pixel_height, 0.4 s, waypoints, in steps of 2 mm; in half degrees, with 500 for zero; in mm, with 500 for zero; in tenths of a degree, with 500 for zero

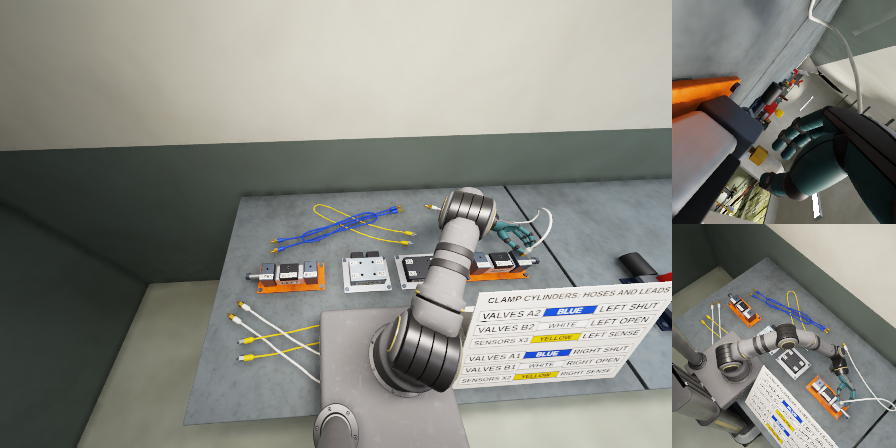R 579 598 344, 42 14 -90, 90 0 43, 25, tips 13 20 104, 20 58 105, 5 59 105. Base. Camera 1543, 0 81 59, 100 0 0

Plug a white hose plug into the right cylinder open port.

R527246476500500500490t501511498i499496500m500495499 B500500500
